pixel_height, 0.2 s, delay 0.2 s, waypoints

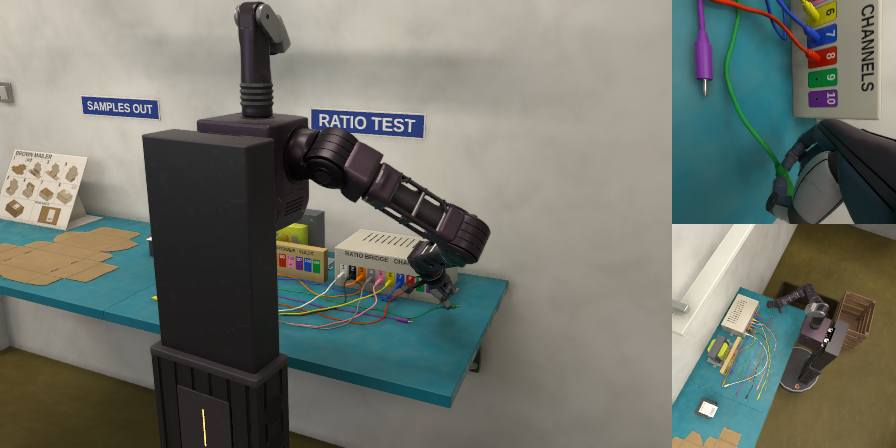R 299 683 1447, 55 82 -15, -2 19 98, 2, tips 15 29 90, 15 49 91, 5 38 52, -9 35 47, -18 35 43. Base. Camera 724, 0 30 95, 100 0 0

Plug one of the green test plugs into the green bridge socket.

R436303046506467502498t501504498i501495498m500499500r500500500l500499501 B500500500
